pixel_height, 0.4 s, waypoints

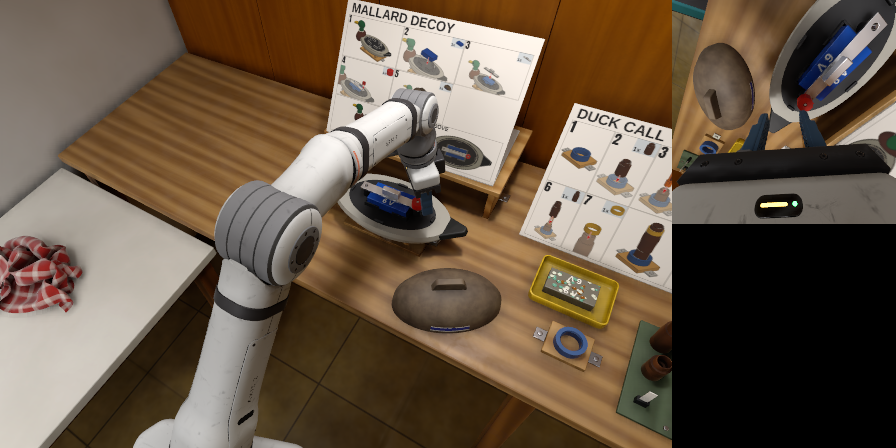R 110 738 595, 13 99 -4, -16 6 98, 42. Base. Camera 900, -7 80 59, 100 9 0

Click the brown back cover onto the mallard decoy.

R430217155477418487500 B500500500
